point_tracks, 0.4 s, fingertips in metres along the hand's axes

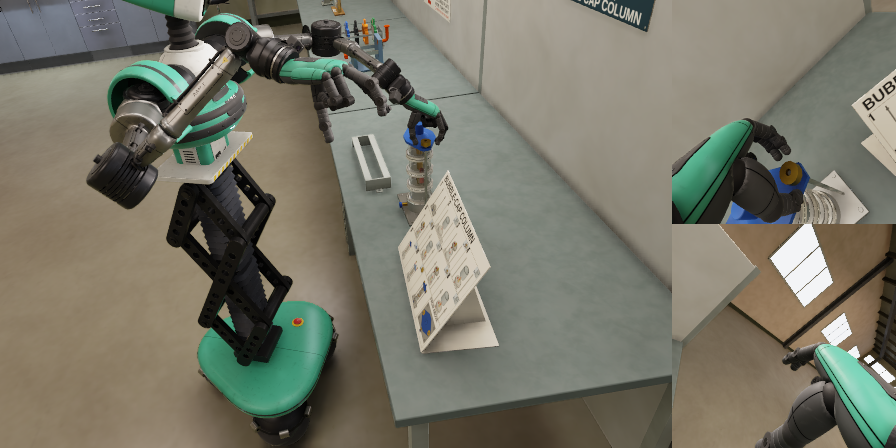R 30 -165 810, 47 87 17, 75 -29 -59, 96, tips 15 -10 123, 24 103 125, 6 103 125, -10 40 66, -22 39 59. L 257 -238 1418, 11 81 58, -99 5 11, 45, tips 15 -17 124, 23 -77 125, 6 -77 125, -10 -40 66, -21 -39 60. Base. Camera 1740, -11 -81 -58
0: (318.0, 52.3, 0.789)
1: (326.7, 135.0, 0.844)
2: (382.2, 105.5, 0.775)
3 thumb: (0.015, -0.010, 0.123)
4 index: (0.024, 0.103, 0.125)
5 middle: (0.006, 0.103, 0.125)
6 ring: (-0.010, 0.040, 0.066)
7 little: (-0.022, 0.039, 0.059)
10: (425.5, 98.8, 1.349)
11: (414.0, 139.9, 1.422)
12: (437.3, 138.3, 1.414)
13 thumb: (0.015, -0.017, 0.124)
14 index: (0.023, -0.077, 0.125)
15 middle: (0.006, -0.077, 0.125)
16 ring: (-0.010, -0.040, 0.066)
17 little: (-0.021, -0.039, 0.060)
base: (0.000, 0.000, 0.000)

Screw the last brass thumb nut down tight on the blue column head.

0: (318.1, 52.5, 0.788)
1: (326.8, 135.2, 0.844)
2: (382.4, 105.7, 0.775)
3 thumb: (0.015, -0.009, 0.124)
7 little: (-0.021, 0.039, 0.059)
10: (425.9, 98.9, 1.348)
11: (414.5, 140.7, 1.417)
12: (437.2, 137.4, 1.419)
15 middle: (0.007, -0.077, 0.125)
16 ring: (-0.010, -0.040, 0.065)
